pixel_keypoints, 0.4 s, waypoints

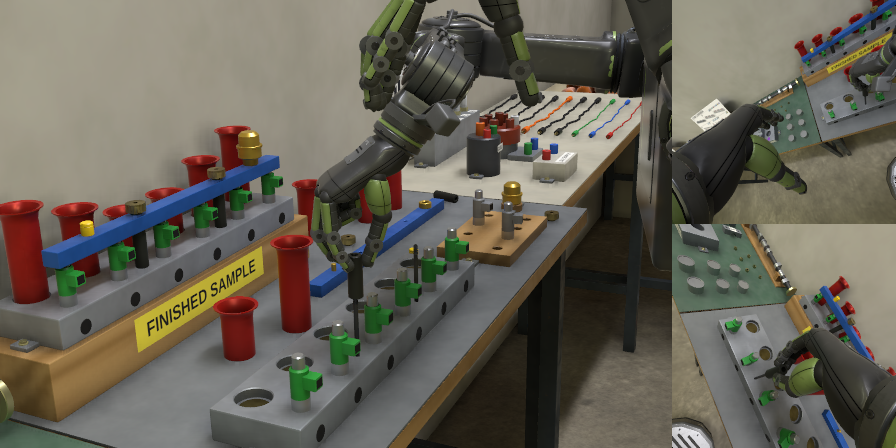R 22 37 1041, 6 95 31, -99 9 -10, 9, tips 16 34 124, 24 57 125, 6 59 125, -10 42 56, -22 42 51. L 93 -105 719, 4 95 31, 97 3 -24, 96, tips 15 12 123, 21 -106 124, 4 -106 125, -13 -107 122, -28 -104 102. Base. Camera 519, -4 -95 -30

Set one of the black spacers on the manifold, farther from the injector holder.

R513418505526567504510570505t501511497i499496499m500496498r500500501l500500500 L615103500 B500500500
